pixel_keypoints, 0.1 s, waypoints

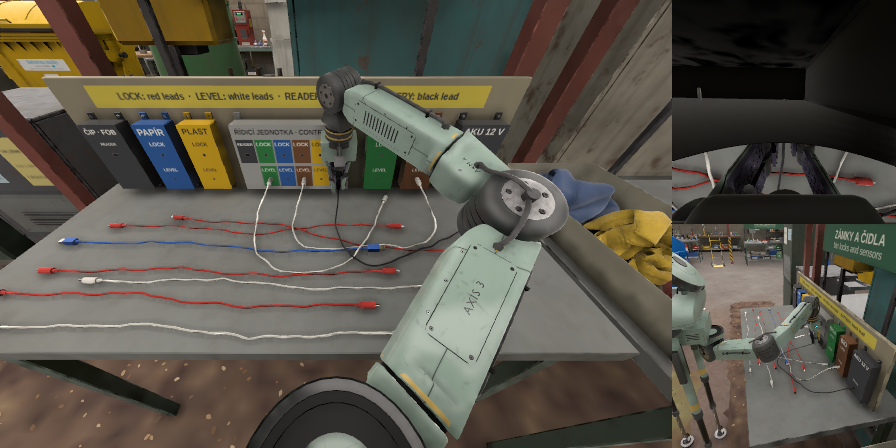R 6 -117 638, 0 59 80, 100 -1 1, 12. Base. Head 0 42. Camera 407, 0 -74 -67

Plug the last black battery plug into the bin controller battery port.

R502379498498435500505434499 B501500500 E503499
